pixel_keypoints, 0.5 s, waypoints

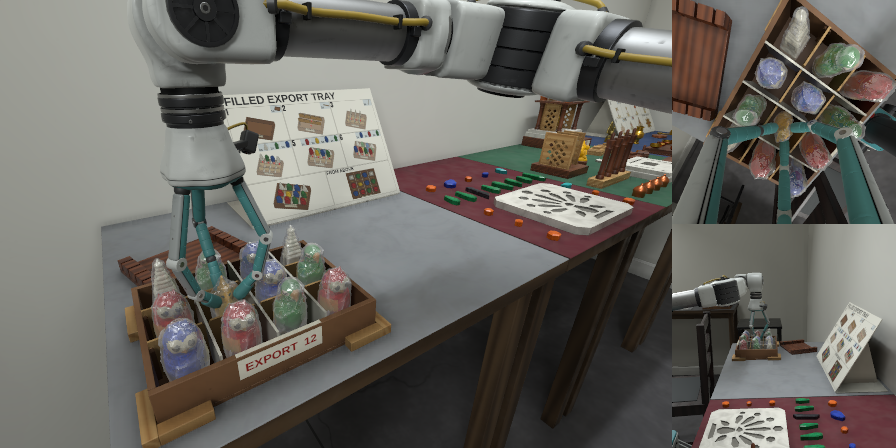R -139 84 430, 1 91 42, 59 33 -73, 19, tips 0 -16 199, 14 9 199, -13 8 199. Base. Camera 320, -1 -91 -41

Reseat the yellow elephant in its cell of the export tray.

R374468503387595490392609514t500507498i492495497m508493497 B500500500
